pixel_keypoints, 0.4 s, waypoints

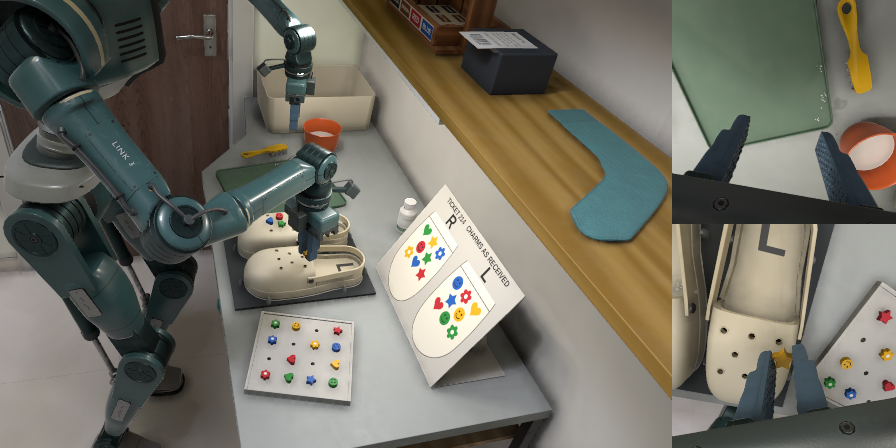R -57 55 1146, -10 79 61, 65 52 -56, 16. L -106 -271 1460, -10 78 62, 3 -62 79, 60. Base. Camera 868, 10 -79 -61

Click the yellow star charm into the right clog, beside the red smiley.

R464420579458486571462493578
